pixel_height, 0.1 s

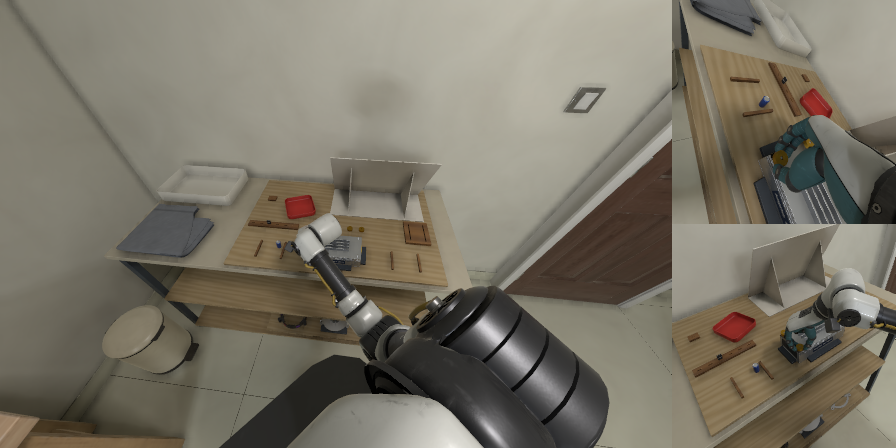R -95 641 493, 0 100 0, -54 0 84, 15, tips 14 32 123, 25 62 125, 6 61 125, -10 43 56, -22 42 51. Base. Head -39 45. Camera 719, 0 72 70, 100 0 0

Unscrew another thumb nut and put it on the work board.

R308249078499445501486t502527489i497487495m500487494r500500500l501499500 B500500500
